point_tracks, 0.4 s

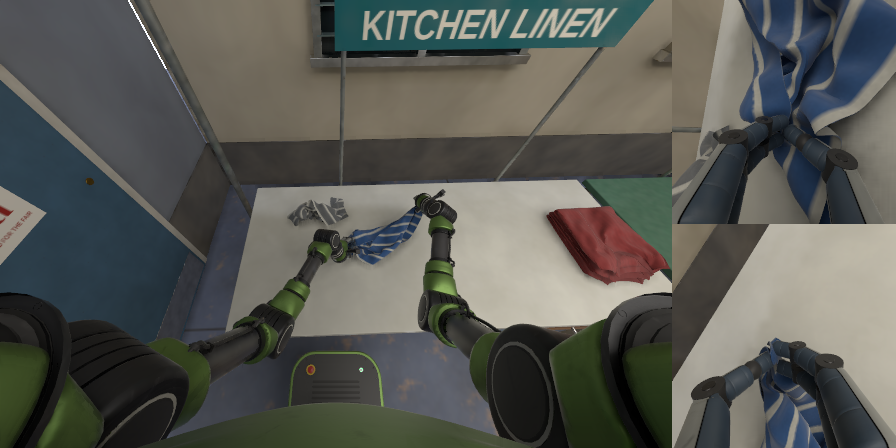R 392 -71 996, 33 8 94, 60 75 -27, 0, tips 0 -17 142, 12 -4 144, -12 -4 143. L 68 94 1002, 44 -14 89, 3 99 14, 0, tips 0 8 146, 12 -3 147, -12 -6 148. Base. Head 0 55. Camera 1678, 0 -57 -82
0: (424.5, 202.8, 0.883)
1: (421.6, 205.4, 0.999)
2: (424.8, 208.7, 0.994)
3: (0.000, -0.017, 0.142)
4: (0.012, -0.004, 0.144)
5: (-0.012, -0.004, 0.143)
10: (338.8, 250.7, 0.896)
11: (350.3, 246.2, 1.004)
12: (350.2, 241.8, 1.001)
13: (0.000, 0.008, 0.146)
14: (0.012, -0.003, 0.147)
15: (-0.012, -0.006, 0.148)
base: (0.000, 0.000, 0.000)
head: (0.000, 0.960)

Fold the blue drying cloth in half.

0: (424.4, 202.9, 0.883)
1: (421.6, 205.3, 0.998)
2: (424.8, 208.6, 0.993)
3: (0.000, 0.006, 0.130)
4: (0.012, -0.023, 0.131)
5: (-0.012, -0.022, 0.132)
10: (338.7, 251.1, 0.892)
11: (350.3, 246.5, 1.000)
12: (350.2, 242.2, 0.997)
13: (0.000, -0.010, 0.134)
14: (0.012, 0.009, 0.139)
15: (-0.012, 0.010, 0.138)
head: (-0.001, 0.957)
